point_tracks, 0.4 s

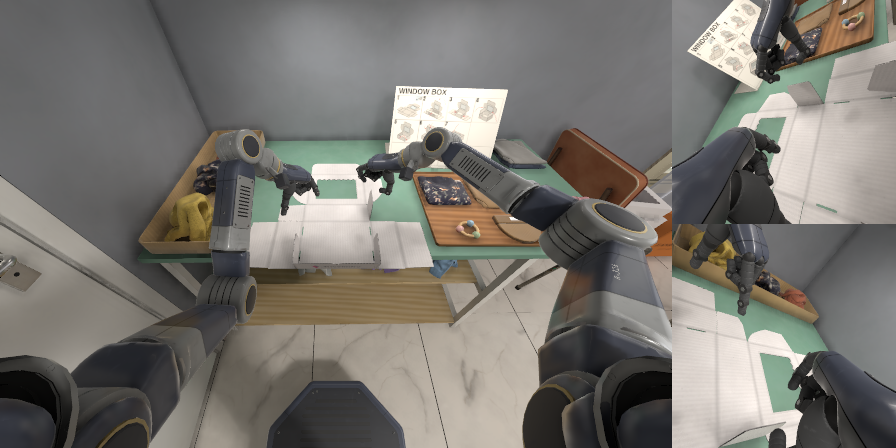R 111 -112 707, -14 57 81, -80 -54 24, 29, tips 16 16 107, 16 77 107, 6 44 74, -10 40 66, -22 39 60. L -99 -63 658, 0 66 75, -75 50 -44, 72, tips 15 12 123, 15 -105 124, 6 -43 76, -10 -41 70, -22 -39 61. Base. Head 0 49. Camera 585, 0 -66 -75
0: (383.1, 155.0, 0.610)
1: (377.7, 190.6, 0.701)
2: (364.2, 182.5, 0.713)
3: (0.016, 0.016, 0.107)
4: (0.016, 0.077, 0.107)
5: (0.006, 0.044, 0.074)
6: (-0.010, 0.040, 0.066)
7: (-0.022, 0.039, 0.060)
10: (294.9, 165.5, 0.568)
11: (287.0, 208.5, 0.638)
12: (312.9, 193.9, 0.678)
13: (0.015, 0.012, 0.123)
14: (0.015, -0.105, 0.124)
15: (0.006, -0.043, 0.076)
16: (-0.010, -0.041, 0.070)
17: (-0.022, -0.039, 0.061)
base: (0.000, 0.000, 0.000)
head: (0.001, 0.849)

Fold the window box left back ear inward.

0: (383.1, 155.0, 0.610)
1: (381.4, 192.8, 0.698)
2: (360.7, 180.4, 0.716)
3: (0.018, 0.001, 0.122)
4: (0.018, 0.097, 0.124)
5: (0.004, 0.063, 0.113)
6: (-0.011, 0.045, 0.098)
7: (-0.020, 0.035, 0.076)
10: (294.9, 165.5, 0.568)
11: (287.0, 208.5, 0.638)
12: (313.0, 193.9, 0.678)
13: (0.015, 0.013, 0.123)
14: (0.015, -0.106, 0.124)
15: (0.006, -0.043, 0.074)
16: (-0.010, -0.041, 0.067)
17: (-0.021, -0.039, 0.060)
